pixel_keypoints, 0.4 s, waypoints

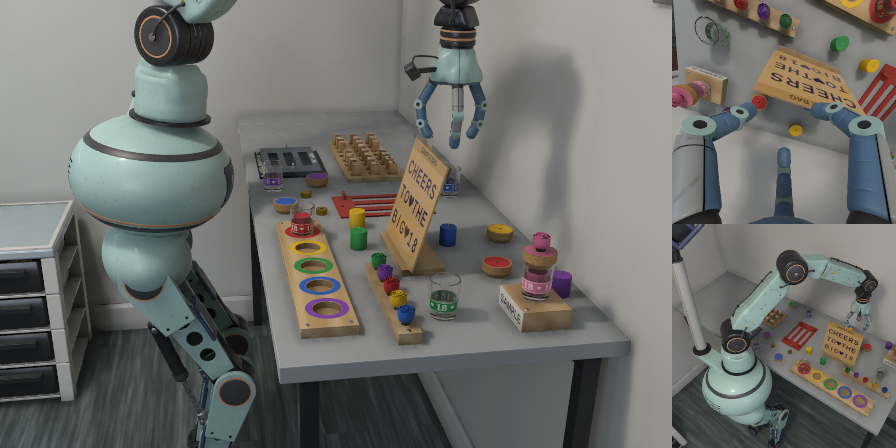R 200 -157 1336, -1 93 36, 2 -36 93, 70, tips 0 -43 147, 37 22 147, -37 22 147. Base. Camera 594, 1 -93 -37

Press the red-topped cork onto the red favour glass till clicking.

R664310490666426488651402492t500500500i500500500m500500500 B500500500
